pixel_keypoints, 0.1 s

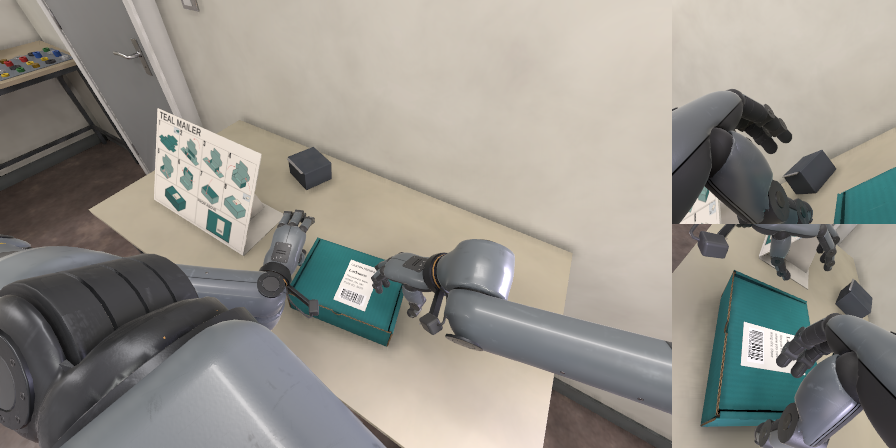R 120 146 576, 5 68 73, -64 -54 54, 59, tips 17 9 123, 27 85 125, 6 85 124, -16 84 121. L -74 30 688, 15 -11 98, -13 98 13, 62, tips 16 -7 123, 27 -86 126, 6 -85 125, -16 -85 121. Base. Head 42 49. Camera 1498, 0 -66 -76

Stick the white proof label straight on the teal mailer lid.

R600557461603637460571588473t500500500i501500500m500500500r500501500 L440505521455521518458467518t501500500i500499500m500500500r500500500 B500500500
